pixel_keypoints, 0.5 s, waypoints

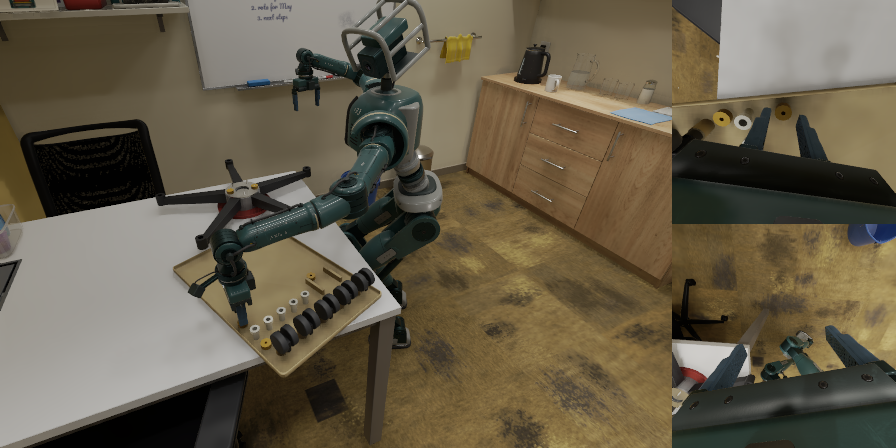R -133 -543 1704, 0 83 56, 76 -37 54, 110. L -234 220 909, 0 82 57, -46 -50 73, 36. Base. Camera 733, -1 -83 -56

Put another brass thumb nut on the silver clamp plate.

R469281500 L399590517403631516409654516 B500500500
